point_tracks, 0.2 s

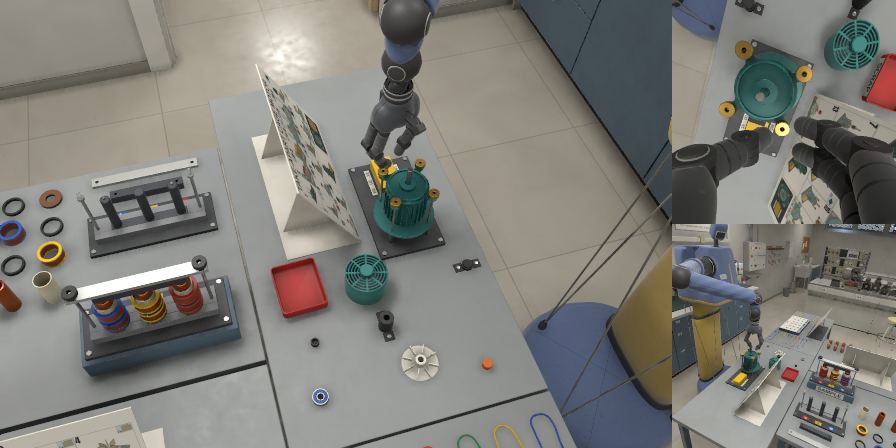R 123 -160 1418, -1 56 83, -84 44 -31, 21, tips 0 -23 176, 15 20 178, -15 20 178. Base. Camera 1357, 0 -56 -83
0: (394.2, 113.9, 1.319)
1: (397.2, 148.0, 1.424)
2: (382.4, 155.5, 1.412)
3: (0.000, -0.023, 0.176)
4: (0.015, 0.020, 0.178)
5: (-0.015, 0.020, 0.178)
base: (0.000, 0.000, 0.000)

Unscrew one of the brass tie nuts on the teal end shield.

0: (389.3, 121.1, 1.358)
1: (392.9, 154.9, 1.462)
2: (377.4, 159.6, 1.453)
3: (0.000, -0.023, 0.177)
base: (0.000, 0.000, -0.001)
